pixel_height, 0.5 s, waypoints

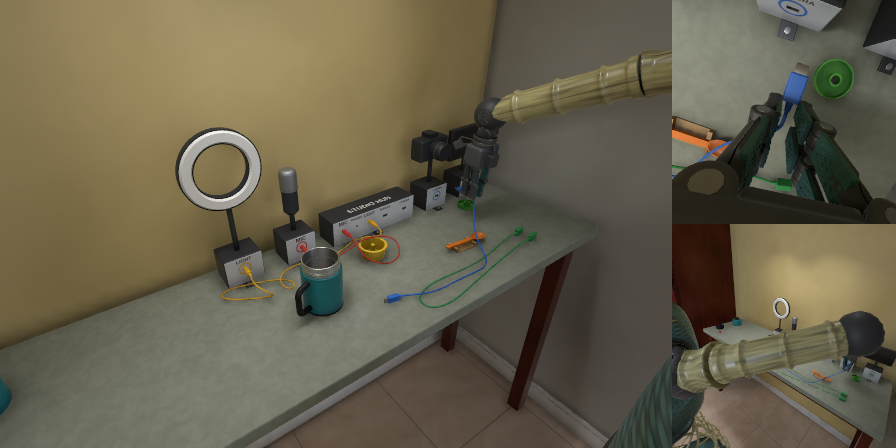R 385 522 1061, -6 99 9, 83 0 55, 16. Base. Camera 624, -2 51 86, 100 4 0

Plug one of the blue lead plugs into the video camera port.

R461199057501497501484 B500500500
